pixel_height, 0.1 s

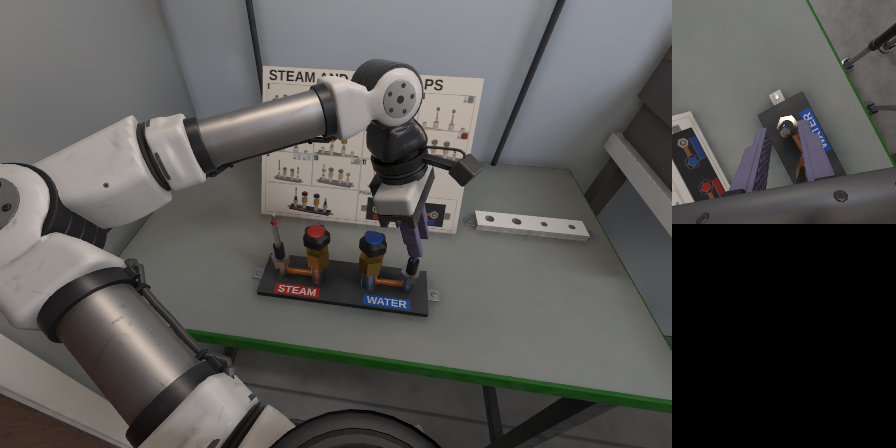R 123 371 326, 31 94 -14, -41 0 -91, 28. Base. Head 8 46. Camera 514, 0 72 70, 100 0 0

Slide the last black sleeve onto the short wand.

R431225188500500500540 B500500500
